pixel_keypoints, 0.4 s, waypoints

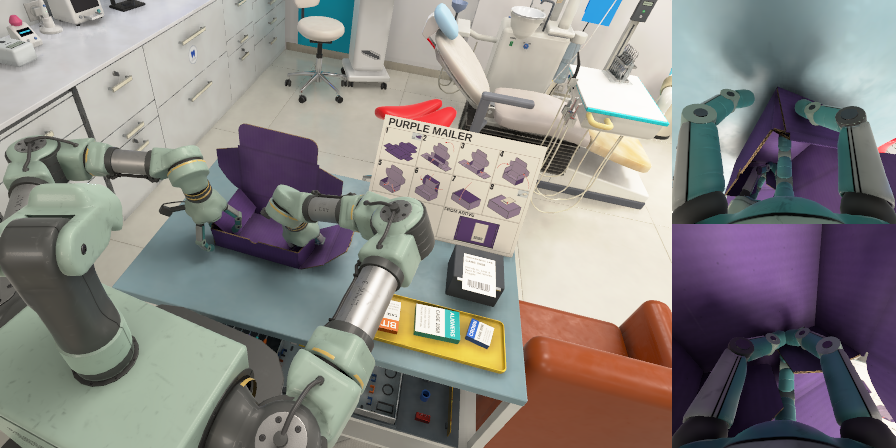R -74 41 1093, 11 33 94, 79 -60 12, 0, tips 0 -4 145, 6 5 146, -8 9 146. L -294 19 1047, 6 58 81, -66 -58 47, 55, tips 0 23 145, 39 -23 146, -33 -18 147. Base. Camera 809, 9 -72 -69

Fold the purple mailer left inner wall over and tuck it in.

R463506509468533507476525508t500508496i489493493m511490494 L368466501376500497389521504t500499499i499500500m511505497 B500500500
